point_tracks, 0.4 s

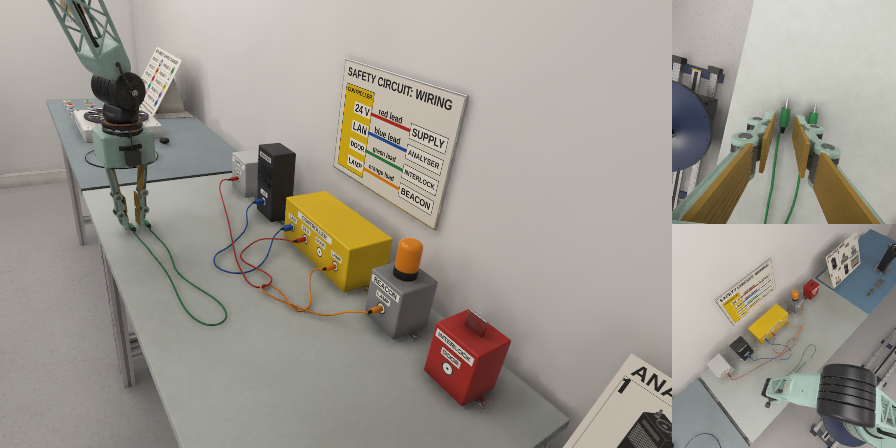R -539 -17 1183, -13 87 48, 74 -24 63, 26. Base. Camera 626, 11 -88 -46
0: (126.7, 174.9, 1.125)
1: (122.0, 218.6, 1.169)
2: (139.8, 214.6, 1.197)
base: (0.000, 0.000, 0.000)

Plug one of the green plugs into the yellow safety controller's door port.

0: (127.5, 180.3, 1.132)
1: (122.6, 223.5, 1.175)
2: (140.3, 219.5, 1.204)
